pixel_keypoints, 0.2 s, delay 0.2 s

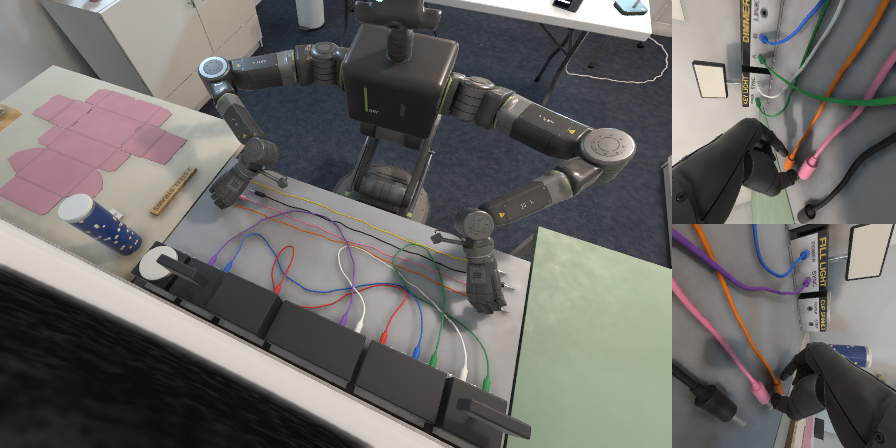R -349 -78 945, -58 13 80, -41 80 -43, 11, tips 15 29 125, 15 66 125, 6 43 74, -10 40 66, -21 39 60. L 388 199 762, 64 59 50, 40 -81 44, 11, tips 15 -29 125, 15 -65 125, 6 -44 74, -10 -40 66, -21 -39 60. Base. Camera 789, -3 -49 -87

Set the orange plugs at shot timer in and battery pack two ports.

R400449503390458501386466505t500499500i500500500m500500500r500500500l500501500 L632581503653610500652622505t500500500i500499500m500500500r500500500l500500500 B500500500
